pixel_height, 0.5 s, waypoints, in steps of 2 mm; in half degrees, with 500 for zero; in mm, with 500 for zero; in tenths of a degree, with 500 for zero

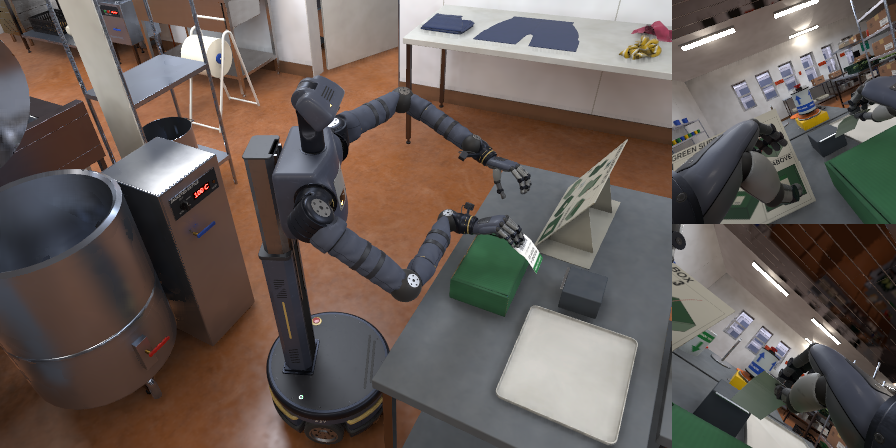R 473 1099 1205, 72 52 -45, 46 -85 -24, 0, tips 15 42 123, 21 53 125, 4 53 125, -12 49 121, -27 51 109. L 508 1078 1423, 25 79 -57, -67 56 48, 60, tips 15 -9 124, 21 -84 125, 4 -84 125, -12 -85 122, -27 -87 109. Base. Camera 2104, -5 63 77, 100 8 0

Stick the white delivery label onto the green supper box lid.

R488237497495501500500t501509497i500494497m499498499r500499500l500500500 L512191513500500500499t500500500i500500500r500500500 B500500500
